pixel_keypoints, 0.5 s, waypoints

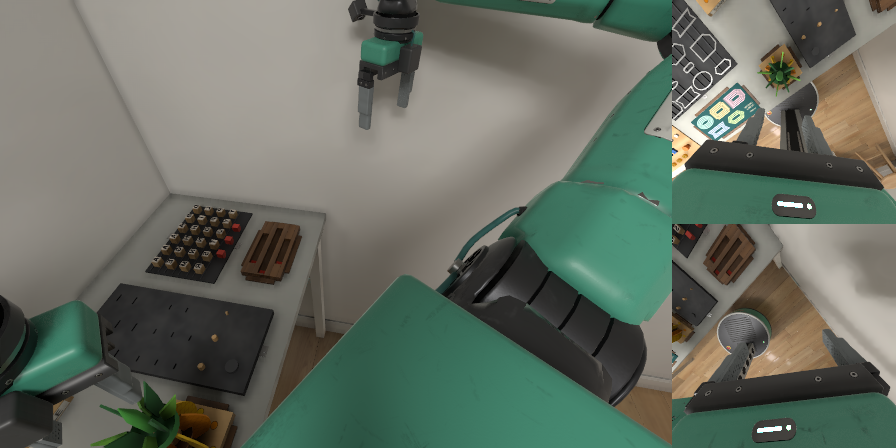R 91 -212 563, 0 71 71, 67 -52 52, 110. L -226 172 278, 0 69 72, 84 -39 38, 56. Base. Camera 655, 0 -70 -71

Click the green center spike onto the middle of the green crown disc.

R555220500524349497567313503 L145711476329718520164852442 B500500500
